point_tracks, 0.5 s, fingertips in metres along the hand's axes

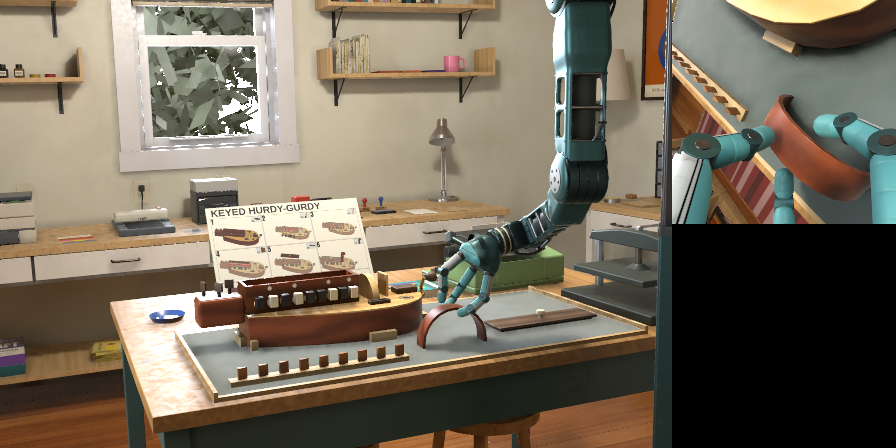R 239 164 1627, -57 82 -5, 77 56 31, 45, tips 0 -18 151, 33 19 152, -32 18 152. Base. Camera 503, -3 -99 -14
0: (481.0, 254.2, 1.633)
1: (437.5, 292.7, 1.617)
2: (460.0, 309.1, 1.638)
3 thumb: (0.000, -0.018, 0.151)
4 index: (0.033, 0.019, 0.152)
5 middle: (-0.032, 0.018, 0.152)
base: (0.000, 0.000, 0.000)

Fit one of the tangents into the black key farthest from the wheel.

0: (481.1, 254.2, 1.633)
1: (435.1, 290.9, 1.615)
2: (462.5, 310.9, 1.640)
3 thumb: (0.000, -0.035, 0.152)
4 index: (0.035, 0.020, 0.152)
5 middle: (-0.033, 0.019, 0.152)
